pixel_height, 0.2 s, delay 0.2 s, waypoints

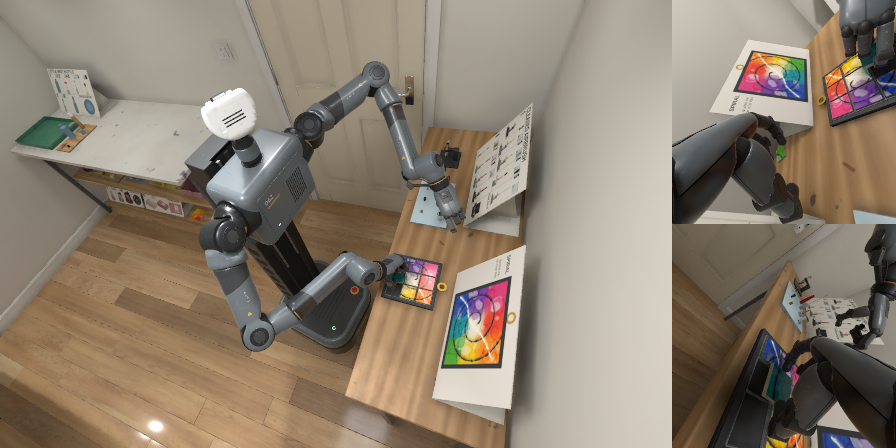R 24 1077 511, 37 91 -17, 54 -6 84, 25, tips 17 18 108, 26 75 109, 6 45 63, -14 43 57. L 224 982 658, 34 94 -1, -19 7 98, 36, tips 17 -10 114, 27 -82 115, 6 -44 75, -13 -41 66. Base. Camera 1120, -15 81 57, 98 19 0

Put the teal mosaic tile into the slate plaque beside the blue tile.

R398272038500492500485t501507499i499492498m500500500r500499500 L451220138500501500499t500500500i500501500m500500499r500500500 B500500500
